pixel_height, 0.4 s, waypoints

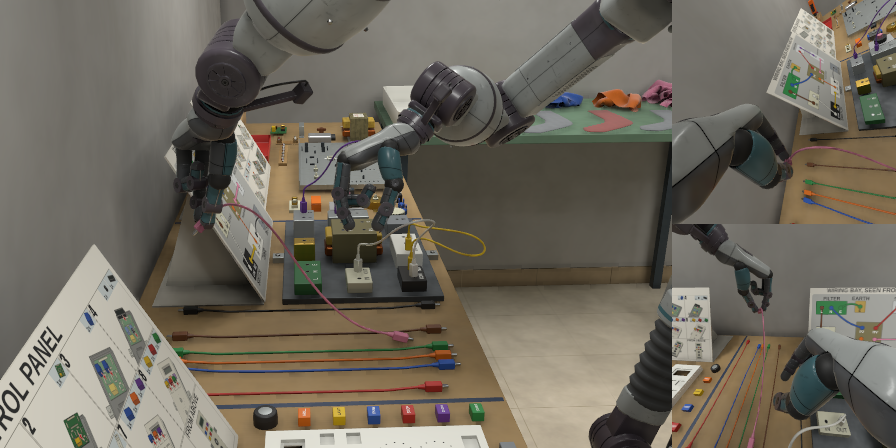R 43 407 1160, -7 85 -53, -99 0 13, 11, tips 22 36 153, 23 81 155, 9 54 93. L -189 355 1045, -8 100 -5, 59 1 -81, 0, tips 21 -45 153, 24 -72 156, 9 -56 80. Base. Camera 582, 0 34 94, 100 0 0

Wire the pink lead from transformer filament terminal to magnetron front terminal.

R365227163500500500501t500500500i500500500m500500500 L241179276519475480500t502488497i502511496m500500499 B500500500
